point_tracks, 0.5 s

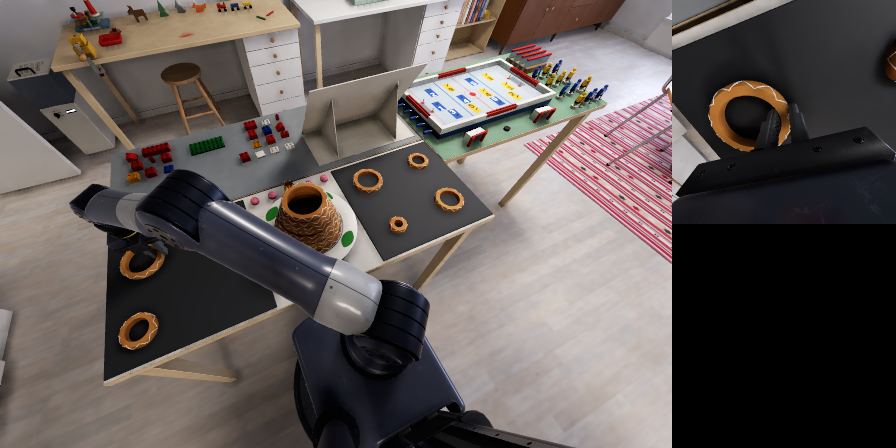R -507 80 741, 0 55 84, 92 -34 22, 17. Base. Camera 694, 0 -54 -84
0: (129.8, 228.9, 0.640)
1: (150.9, 253.4, 0.737)
2: (164.6, 248.7, 0.745)
base: (0.000, 0.000, 0.000)

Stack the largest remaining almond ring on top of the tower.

0: (117.1, 218.9, 0.603)
1: (141.4, 245.9, 0.699)
2: (155.1, 241.4, 0.707)
